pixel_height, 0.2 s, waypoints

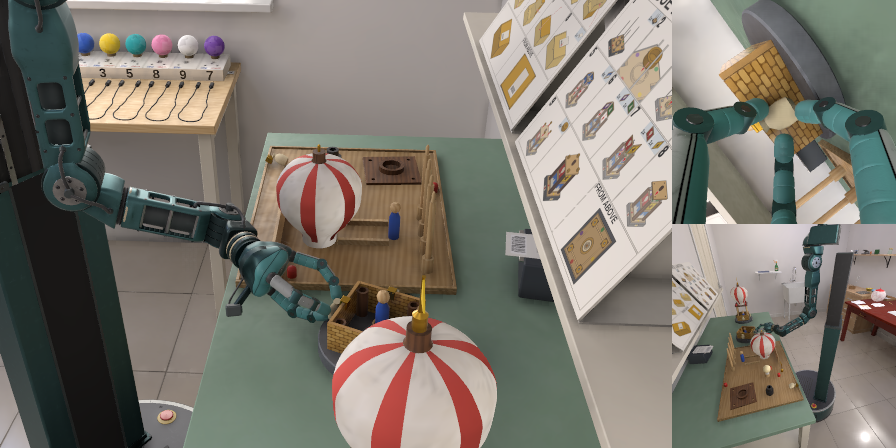R -11 777 953, 84 37 -39, 19 47 86, 28, tips 0 -24 152, 17 10 152, -20 12 152. Base. Camera 838, 0 54 84, 100 -1 0

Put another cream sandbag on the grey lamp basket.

R318300067500500500501t500501500i502501500m499500499 B500500500
